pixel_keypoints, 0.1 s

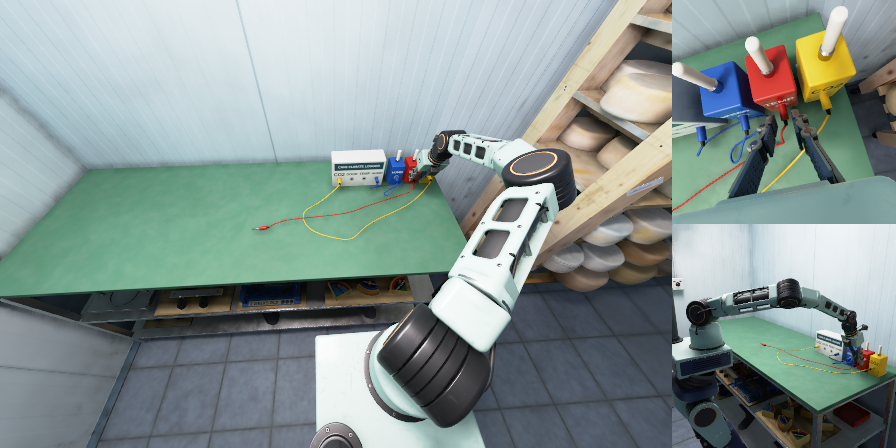R 350 -206 976, -4 19 98, 100 -3 5, 27. Base. Head -4 52. Camera 717, 0 -62 -79

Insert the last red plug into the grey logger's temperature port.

R591406469574426472584425473 B500500500
